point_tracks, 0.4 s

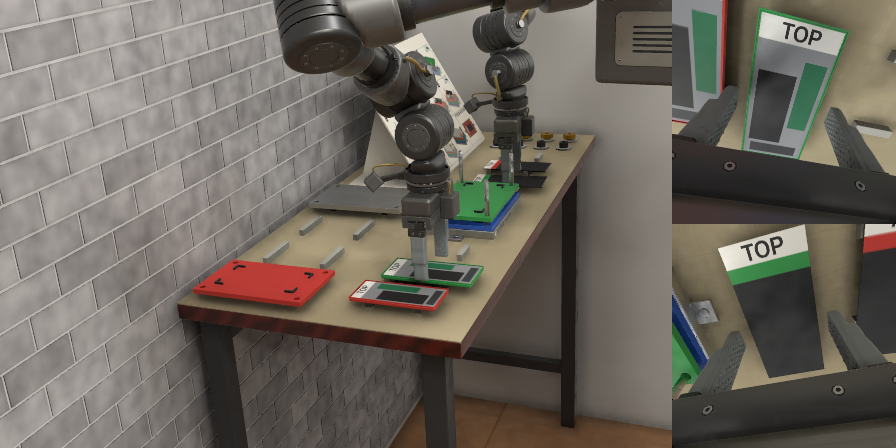R 357 -107 1747, 9 93 34, 36 -35 86, 81. L 150 57 1349, 9 93 35, 43 -35 83, 85. Base. Camera 569, -9 -93 -35
0: (509.5, 112.4, 1.706)
1: (505.8, 177.8, 1.704)
2: (515.2, 162.9, 1.791)
10: (426.8, 186.8, 1.308)
11: (441.4, 246.9, 1.393)
12: (419.0, 272.7, 1.305)
base: (0.000, 0.000, 0.000)

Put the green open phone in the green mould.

0: (509.9, 117.4, 1.710)
1: (506.3, 182.7, 1.707)
2: (515.6, 167.6, 1.794)
10: (427.1, 193.2, 1.311)
11: (441.7, 252.7, 1.396)
12: (419.4, 278.9, 1.308)
